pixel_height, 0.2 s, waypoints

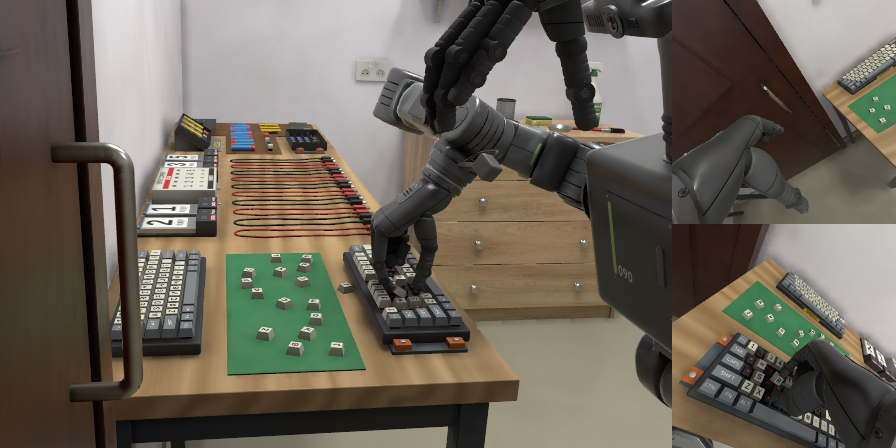R 104 342 882, 9 100 1, -99 9 -11, 11, tips 15 28 125, 15 66 125, 6 43 74, -10 41 66, -21 39 59. L 133 67 523, 0 100 0, 99 0 16, 96, tips 15 12 123, 21 -106 124, 4 -106 125, -13 -107 122, -28 -104 102. Base. Camera 387, 1 29 96, 100 -4 0

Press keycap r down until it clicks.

R405284041501500499499t500500500i500499500m500500500r500500501l500499501 L511113320 B500500500
